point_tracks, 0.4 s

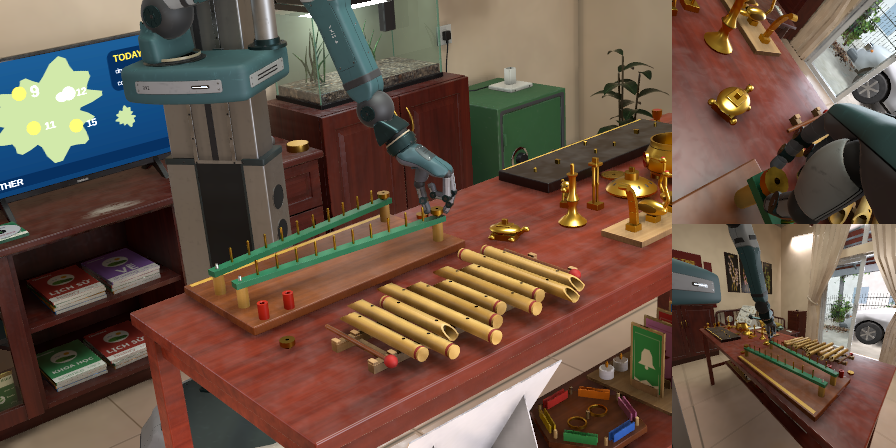R 206 -34 1930, 10 93 36, 88 9 -47, 10, tips 9 30 124, 21 65 126, 7 44 70. Base. Camera 1551, -10 -93 -36
0: (432.0, 150.2, 1.887)
1: (429.0, 205.6, 1.937)
2: (442.3, 206.8, 1.923)
3: (0.009, 0.030, 0.124)
4: (0.021, 0.065, 0.126)
5: (0.007, 0.044, 0.070)
base: (0.000, 0.000, 0.000)

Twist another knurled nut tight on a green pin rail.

0: (431.8, 150.2, 1.886)
1: (430.9, 205.8, 1.934)
2: (439.9, 206.6, 1.925)
3: (0.017, 0.027, 0.124)
4: (0.015, 0.068, 0.125)
